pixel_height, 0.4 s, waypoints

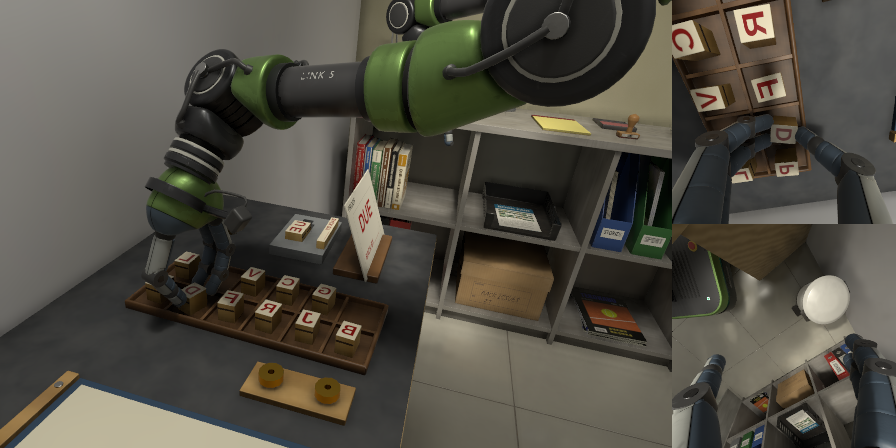R 204 238 987, 0 100 0, -69 0 72, 126, tips 0 -75 146, 12 74 147, -12 74 147. L -151 327 468, 0 100 0, -54 0 -84, 23, tips 0 20 145, 12 -20 147, -12 -20 146. Base. Camera 363, 3 44 90, 100 -8 0

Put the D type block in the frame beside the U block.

R419129125500500500500 L202257067501483502485t500488496i500511496m500511496 B500500500
